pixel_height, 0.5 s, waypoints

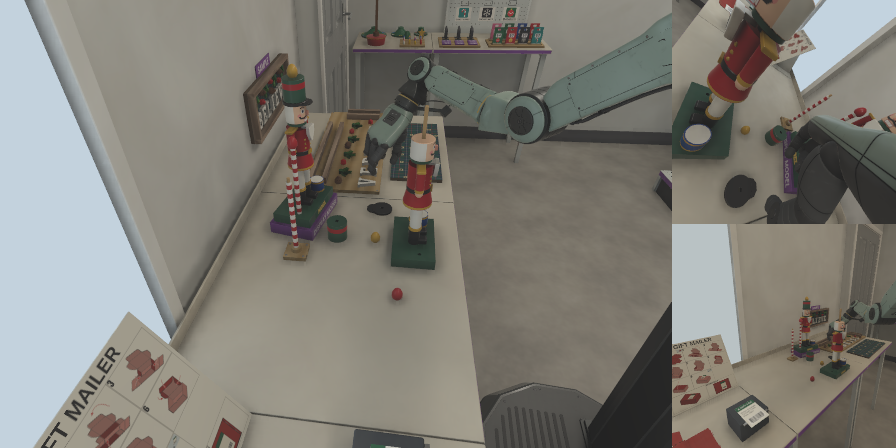R 113 586 1030, -13 98 13, -71 0 -70, 41, tips 20 14 142, 20 97 143, 8 52 90, -13 48 80. Base. Camera 739, -2 61 80, 100 3 0

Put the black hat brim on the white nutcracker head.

R381201033t499499500i500501500m500500500r500500500 B500500500
